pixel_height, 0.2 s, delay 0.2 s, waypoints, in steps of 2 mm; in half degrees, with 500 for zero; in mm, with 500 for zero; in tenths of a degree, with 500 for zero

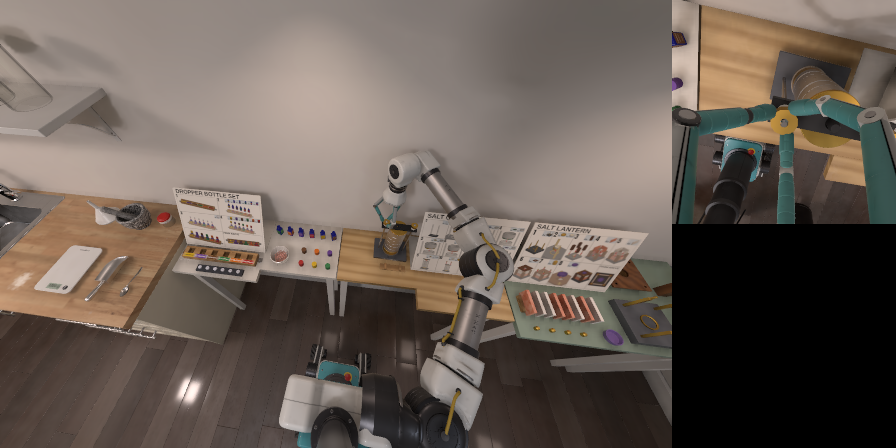R 211 773 546, 0 100 0, 90 0 -43, 20, tips 0 -15 197, 15 3 198, -14 12 199. Base. Camera 1875, 0 82 57, 100 0 0

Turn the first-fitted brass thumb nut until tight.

R386220551500513500486t500515495i472502491m519472488 B500500500
